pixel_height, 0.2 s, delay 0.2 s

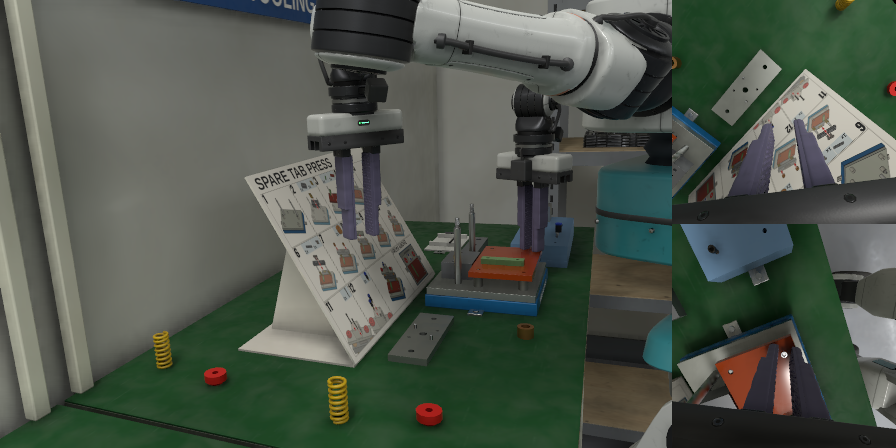R 345 292 1053, 0 100 0, 59 0 -81, 15. L 25 193 829, 0 100 0, -89 0 -45, 26. Base. Camera 370, -1 22 98, 100 6 0

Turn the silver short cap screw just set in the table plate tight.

R531242078500501500485 B500500500
